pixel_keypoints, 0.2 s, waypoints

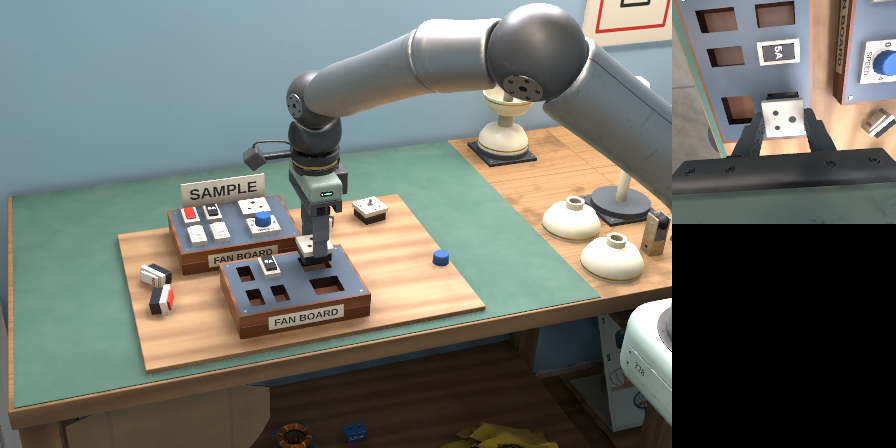R -32 23 1303, -1 86 52, -31 -49 81, 45. Base. Camera 1578, 2 -86 -51

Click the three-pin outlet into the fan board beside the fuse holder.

R478420503483541506473513499
